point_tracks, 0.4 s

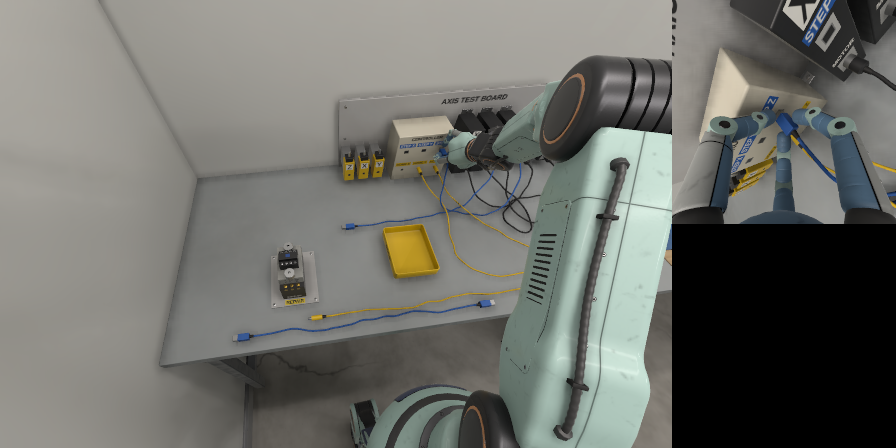R 334 -223 860, -13 -23 96, 8 97 25, 24, tips 0 -19 146, 17 10 147, -18 10 147. Base. Head -8 54. Camera 1542, 0 -59 -81
0: (467.1, 149.5, 0.744)
1: (444.4, 142.8, 0.854)
2: (444.2, 157.5, 0.865)
3: (0.000, -0.019, 0.146)
4: (0.017, 0.010, 0.147)
5: (-0.018, 0.010, 0.147)
base: (0.000, 0.000, 0.000)
head: (-0.140, 0.940)

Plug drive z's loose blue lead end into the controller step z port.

0: (466.8, 161.5, 0.750)
1: (445.2, 146.2, 0.849)
2: (443.7, 160.6, 0.867)
4: (0.017, 0.009, 0.147)
5: (-0.017, 0.010, 0.147)
